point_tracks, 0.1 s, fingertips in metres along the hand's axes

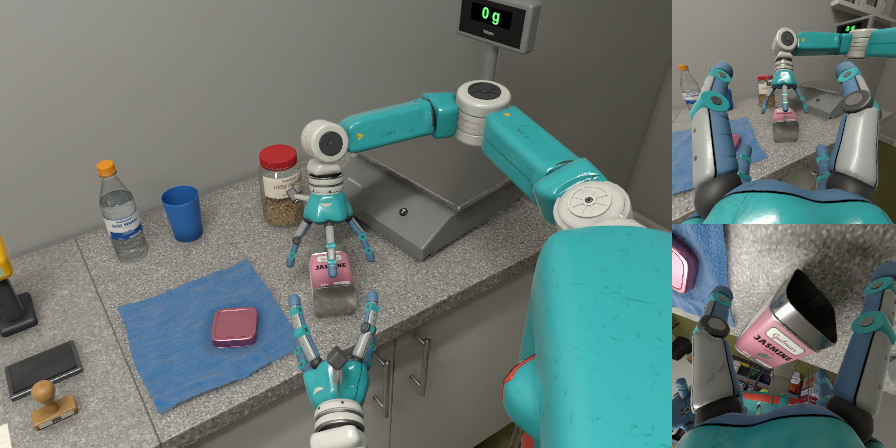R -10 63 1034, 4 95 29, 100 -6 4, 126, tips 0 -72 123, 95 0 109, 0 72 123, -94 0 111. L -3 136 786, -5 -72 69, 70 -52 -49, 126, tips 0 72 123, 72 0 123, 0 -72 123, -71 0 123. Camera 750, -3 -80 -60
0: (326.2, 193.3, 0.998)
1: (289.0, 260.2, 1.031)
2: (369.7, 255.3, 1.037)
3 thumb: (0.000, -0.072, 0.123)
4 index: (0.095, 0.000, 0.109)
5 middle: (0.000, 0.072, 0.123)
6 ring: (-0.094, 0.000, 0.111)
10: (337.6, 403.8, 0.703)
11: (371.7, 297.6, 0.750)
12: (297.7, 344.0, 0.822)
13 thumb: (0.000, 0.072, 0.123)
14 index: (0.072, 0.000, 0.123)
15 middle: (0.000, -0.072, 0.123)
16 ring: (-0.071, 0.000, 0.123)

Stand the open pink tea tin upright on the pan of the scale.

0: (326.0, 193.6, 1.000)
1: (289.0, 260.4, 1.032)
2: (369.5, 255.3, 1.038)
3 thumb: (0.000, -0.067, 0.123)
4 index: (0.096, 0.000, 0.109)
5 middle: (0.000, 0.067, 0.123)
6 ring: (-0.096, 0.000, 0.109)
10: (337.5, 403.9, 0.703)
11: (371.6, 297.6, 0.750)
12: (297.7, 344.0, 0.822)
